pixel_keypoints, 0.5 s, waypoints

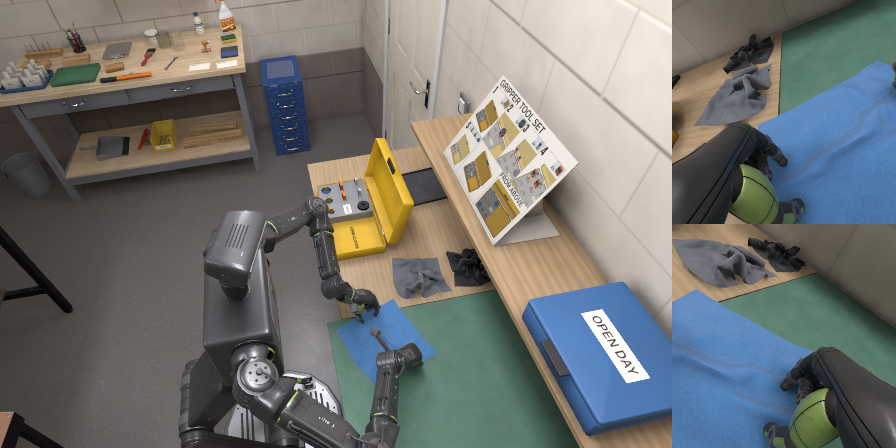R 218 448 1459, -9 54 84, 86 -38 34, 25, tips 15 18 124, 15 74 125, 6 44 74, -10 40 67, -21 39 59. L 117 332 1575, 15 81 56, -87 38 -32, 26, tips 15 -18 124, 15 -75 125, 6 -44 75, -10 -40 66, -22 -39 60. Base. Camera 1397, -6 -68 -73

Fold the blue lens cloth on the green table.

R573685502561704503569697501t501509499i500491499m500500498r500500498l500500499 L528602502527641503536635500t501490499i500508498m500500498r500500498l501500498
